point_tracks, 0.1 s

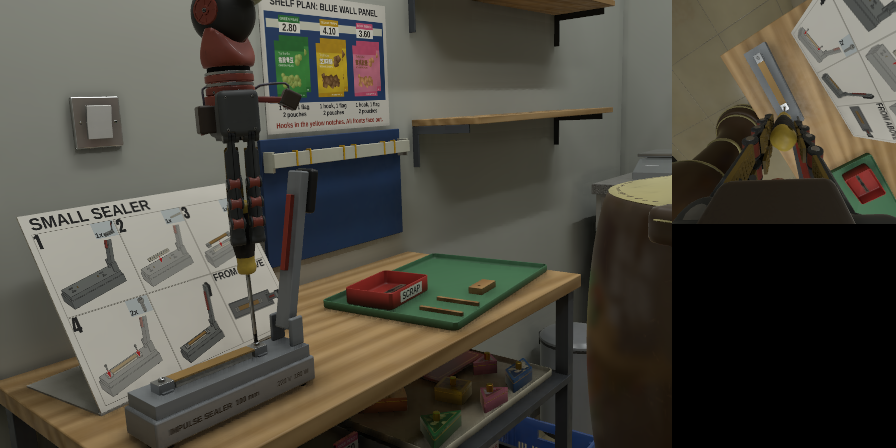R -126 3 850, 7 98 16, -36 -13 92, 32. Camera 380, -5 -98 -17
0: (233.9, 136.4, 0.831)
1: (246.7, 228.1, 0.827)
2: (238.1, 223.1, 0.874)

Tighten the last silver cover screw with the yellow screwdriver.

0: (233.5, 137.9, 0.833)
1: (237.4, 229.7, 0.832)
2: (246.0, 224.1, 0.873)
